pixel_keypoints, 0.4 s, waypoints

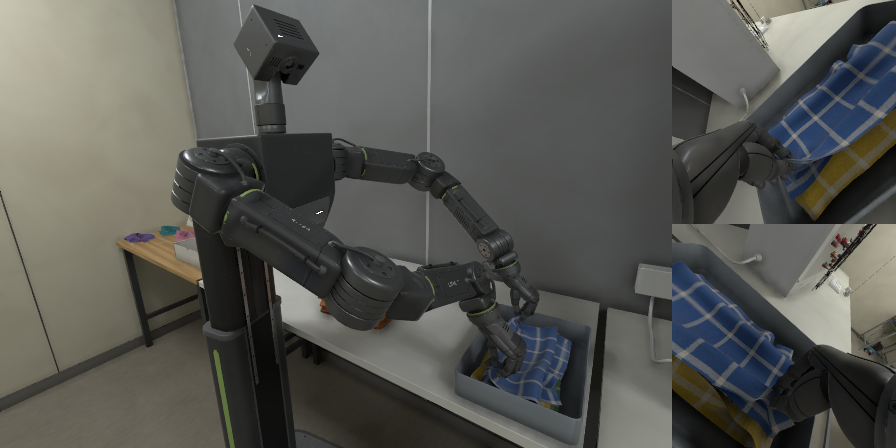R 348 299 675, -1 93 38, 79 24 -57, 0, tips 13 30 104, 18 41 105, 3 42 106, -11 41 102, -25 43 92. L 486 248 857, -5 94 33, -77 -25 59, 0, tips 14 -42 104, 21 -47 107, 4 -39 105, -11 -42 102, -24 -42 93. Base. Camera 547, -6 -97 -25

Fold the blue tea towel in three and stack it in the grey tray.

R673640506645698522675719489t500483500i499523500m501524499r501524500l501523500 L685580510663632522686644497t498528501i497484498m500475501r501479500l501478499 B500500500
